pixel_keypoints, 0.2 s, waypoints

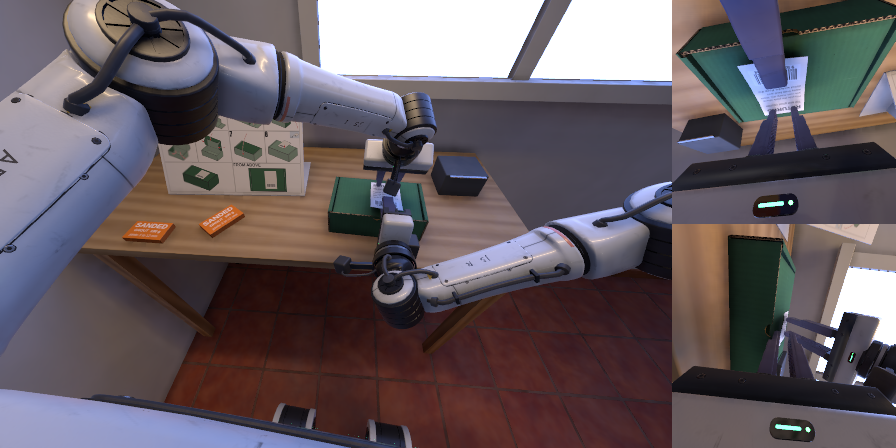R 119 -42 522, 13 -57 81, 3 -82 -57, 16. L 133 -112 589, 8 16 98, -99 -10 9, 26. Base. Head 8 47. Camera 1246, 0 -68 -73

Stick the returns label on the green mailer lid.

R553520498548484502551461495 L557408506540436505558438505 B500500500
